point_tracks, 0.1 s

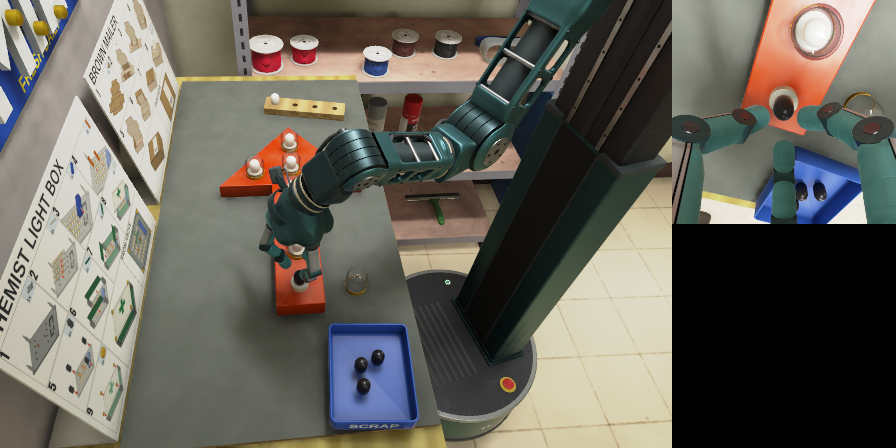R -59 63 793, -6 65 76, 100 8 1, 26, tips 0 -22 152, 18 10 152, -18 10 152. Base. Camera 751, 6 -65 -76
0: (299.1, 212.7, 0.702)
1: (285.0, 260.3, 0.793)
2: (312.7, 262.5, 0.793)
3: (0.000, -0.022, 0.152)
4: (0.018, 0.010, 0.152)
5: (-0.018, 0.010, 0.152)
base: (0.000, 0.000, 0.000)

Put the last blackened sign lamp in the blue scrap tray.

0: (299.2, 212.8, 0.702)
1: (283.8, 260.2, 0.793)
2: (313.9, 262.6, 0.793)
3: (0.000, -0.023, 0.153)
4: (0.020, 0.011, 0.153)
5: (-0.020, 0.012, 0.153)
